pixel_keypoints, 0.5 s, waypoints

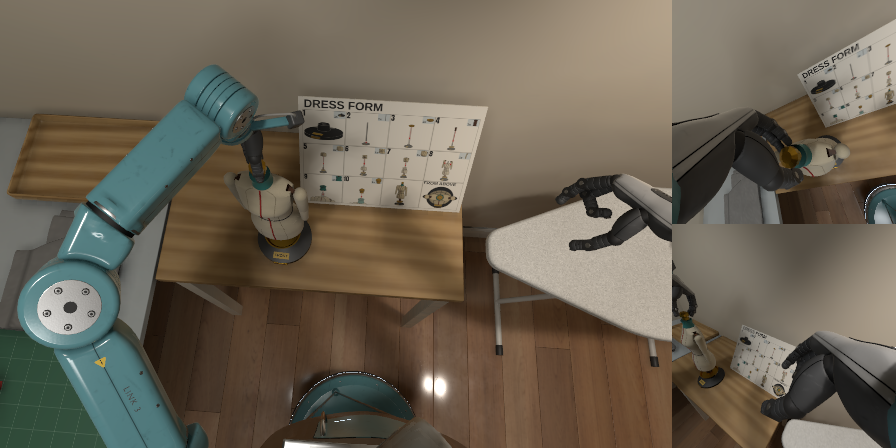R 347 -6 647, -56 33 76, -10 -94 33, 37, tips 15 11 124, 15 82 125, 6 43 74. L -137 -100 755, 10 65 75, 29 71 -65, 37, tips 15 -21 124, 24 -73 126, 7 -73 125. Base. Camera 1095, -1 -33 -95

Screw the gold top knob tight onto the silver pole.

R824446501737518502727468500t500500500i500500500m500500500 L377353483435411507404414492t500500500i500500500m500500500
